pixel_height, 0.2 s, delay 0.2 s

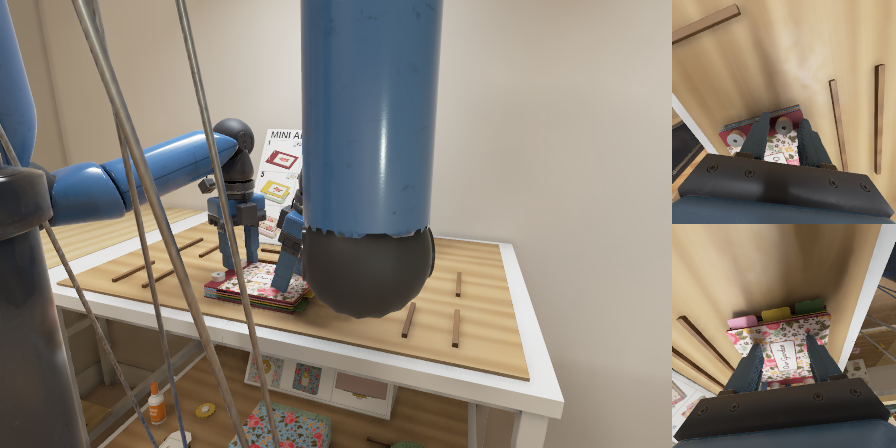R -77 272 609, -32 94 11, -31 0 -95, 60. L -180 273 684, 0 100 0, 73 0 68, 40. Base. Camera 316, 0 28 96, 100 -1 0

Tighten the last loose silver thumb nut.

R305264067497500490534 L225244067500500500540
